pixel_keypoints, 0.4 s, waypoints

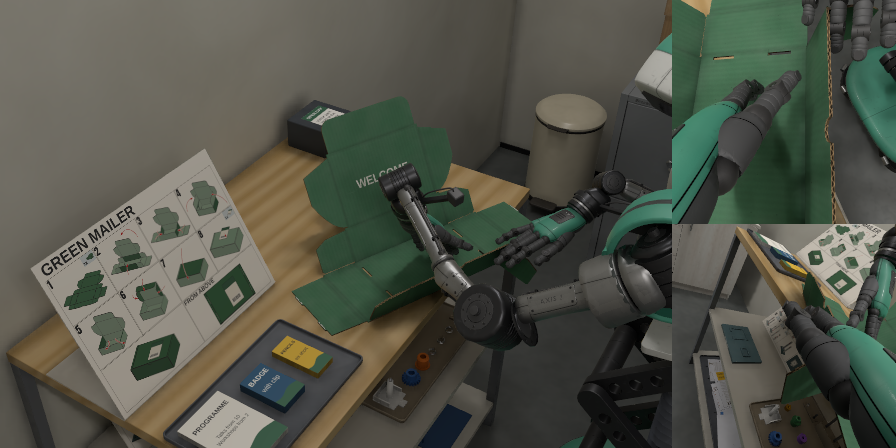R 407 98 1755, -23 91 35, -89 -5 -46, 30, tips 55 104 74, 27 143 97, 4 154 102, -19 131 110, -47 124 82. L 189 97 1729, 5 98 19, -49 18 -85, 36, tips 71 -96 73, 26 -143 95, 10 -152 103, -18 -144 98, -40 -121 88. Base. Camera 1954, -1 -80 -60

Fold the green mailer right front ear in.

R735501501727584500706584498i500500500m500500500r501511490l506499503 L606495502593587506601579502t485493501i501500501m480504502r502503502l500498497 B500500500
